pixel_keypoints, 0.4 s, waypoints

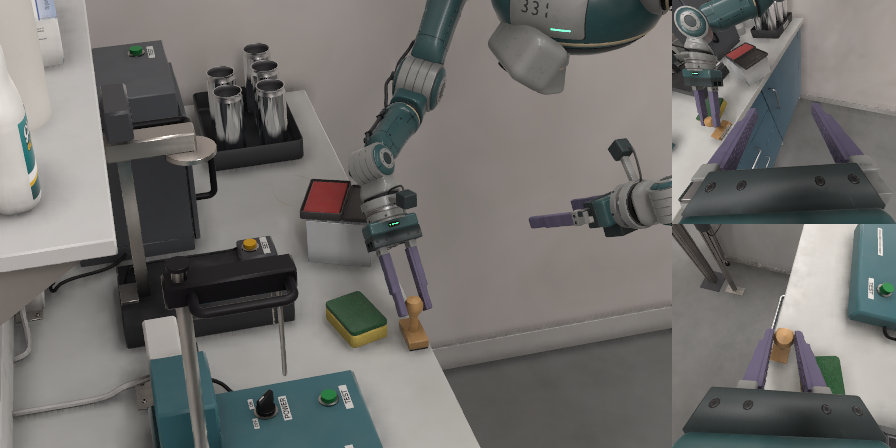R 119 125 1718, 28 95 -12, -92 23 -31, 30. L 340 -17 1709, -52 7 85, 80 -30 51, 80. Camera 2004, -3 -84 -54

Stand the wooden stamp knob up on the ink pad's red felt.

R554498496582607493571611498 L777472500
